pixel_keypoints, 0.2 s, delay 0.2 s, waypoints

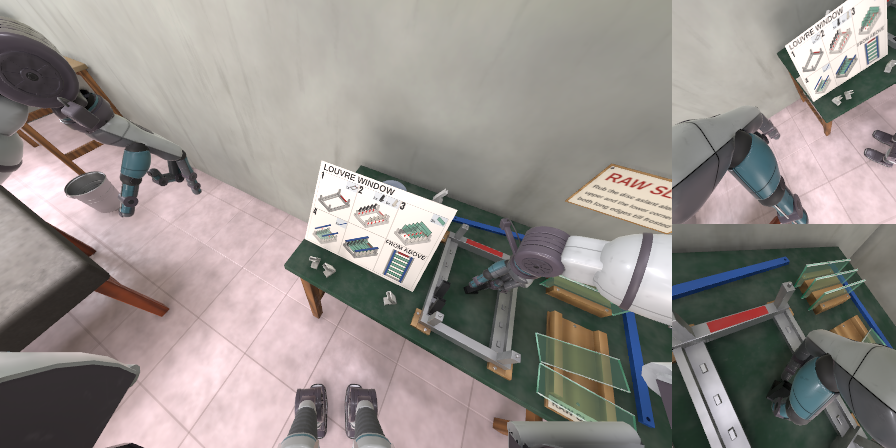R 452 188 693, -43 53 73, 90 24 35, 18, tips 21 31 153, 23 85 155, 8 54 93. L -370 -58 487, -20 83 52, -43 40 -80, 85, tips 22 14 152, 22 -130 153, 9 -54 93. Base. Head 0 54. Camera 728, 0 -58 -81

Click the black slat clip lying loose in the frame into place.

R682568505639589507645591503t499501500i500500500m500500500 L318375497301471498353448498t500500500i500500500m500500500 B500500500
